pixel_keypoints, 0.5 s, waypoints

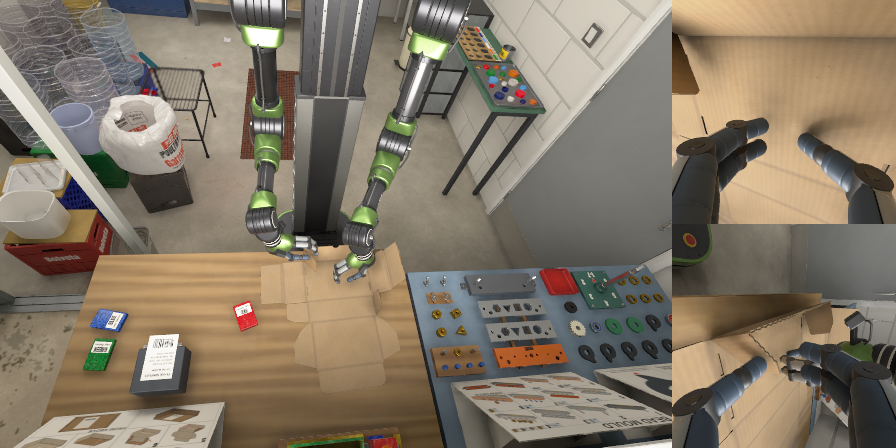R -87 98 1089, 75 31 58, 65 -54 -54, 31, tips 0 -25 146, 12 23 147, -12 23 147. L 30 187 1123, -43 64 64, 89 19 42, 28, tips 0 22 145, 12 -23 147, -12 -24 147. Base. Camera 1853, 12 -55 -82

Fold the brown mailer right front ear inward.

R458519548482538542489530548t500502499i500500500m500501500 L524552510516582514499579504t500525504i500500500m500500500 B500500500
